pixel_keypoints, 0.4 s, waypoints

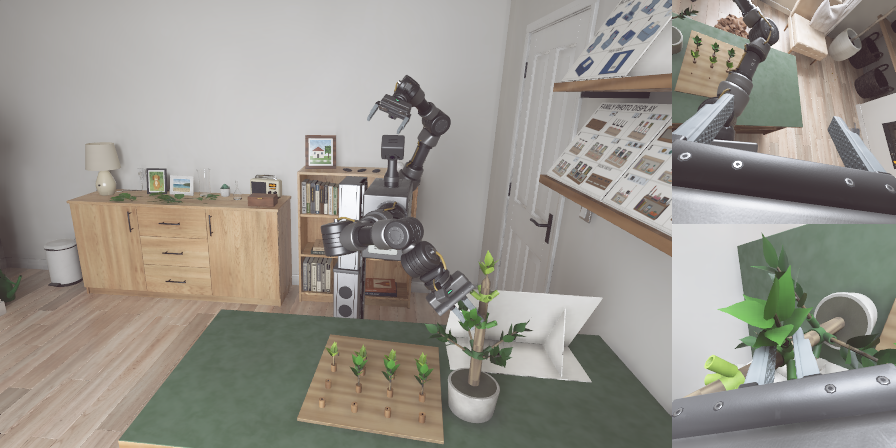R 347 243 1047, 66 75 6, -75 66 8, 20. L 178 -369 1535, -49 75 -45, -87 -44 21, 110. Base. Camera 1627, 1 -96 -29

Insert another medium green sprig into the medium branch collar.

R597577499635621499621640499 L561319500531339500563359500 B500500500
